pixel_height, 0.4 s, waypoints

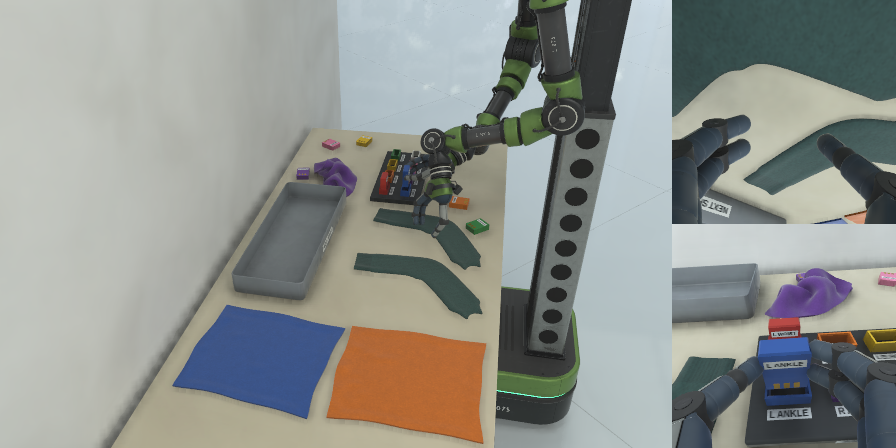R 197 987 1765, -88 42 23, 23 -4 97, 37, tips 0 -26 145, 12 29 146, -12 27 147. L 220 1014 1500, -28 95 -14, 47 0 -88, 57, tips 0 38 145, 12 -37 147, -12 -37 146. Base. Camera 1080, -2 55 83, 100 4 0

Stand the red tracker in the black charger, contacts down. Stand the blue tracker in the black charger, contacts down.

R409175082500501501485t500511497i500496499m500486496 L426225066500500500501t500500500i500499500m500500500 B500500500
